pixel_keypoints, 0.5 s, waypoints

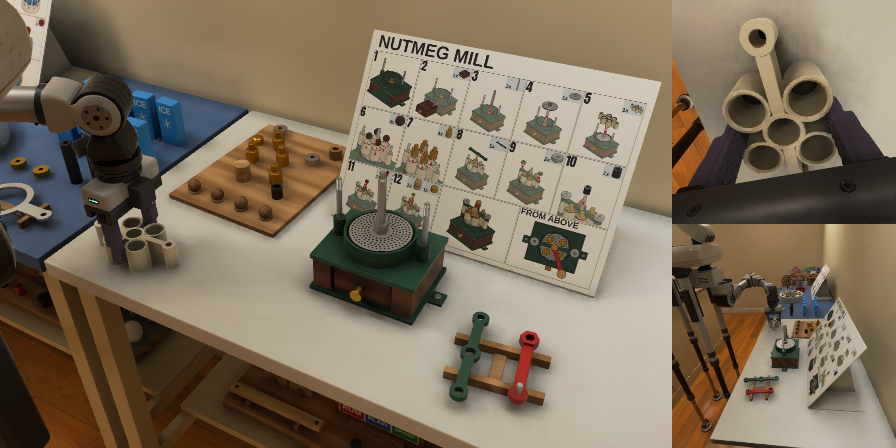R -303 24 1005, 1 80 60, 44 -54 72, 64. Base. Camera 645, -1 -80 -60

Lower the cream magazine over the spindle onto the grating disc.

R317377455315505461347465456
